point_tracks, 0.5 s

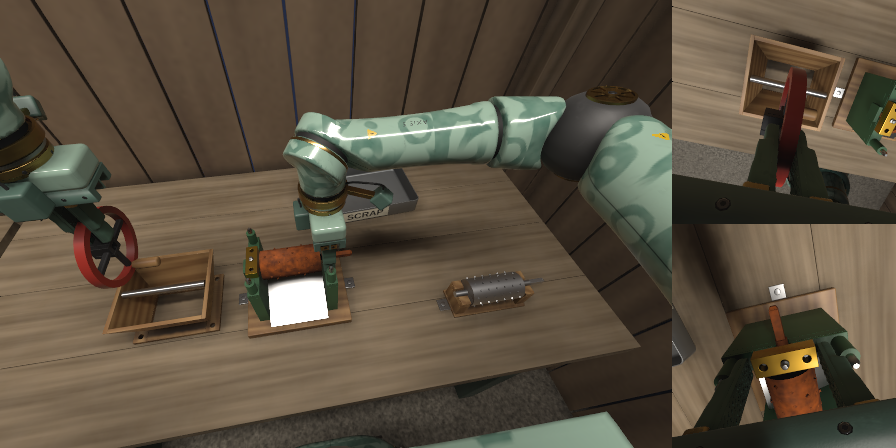R -18 42 521, 0 63 77, 17 76 -62, 61. L -319 12 390, 0 62 78, 99 -13 11, 12. Base. Head -8 51. Camera 578, 0 -63 -78
0: (322.7, 199.8, 0.429)
1: (321.8, 229.1, 0.547)
2: (328.7, 266.6, 0.496)
10: (18.1, 160.0, 0.297)
11: (106.7, 230.1, 0.392)
12: (81.2, 233.3, 0.389)
base: (0.000, 0.000, 0.000)
head: (-0.145, 0.892)

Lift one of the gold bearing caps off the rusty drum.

0: (322.6, 202.4, 0.432)
1: (323.6, 240.4, 0.536)
2: (326.5, 256.6, 0.515)
10: (17.7, 159.6, 0.296)
11: (102.0, 230.5, 0.391)
12: (85.6, 232.5, 0.389)
head: (-0.144, 0.891)
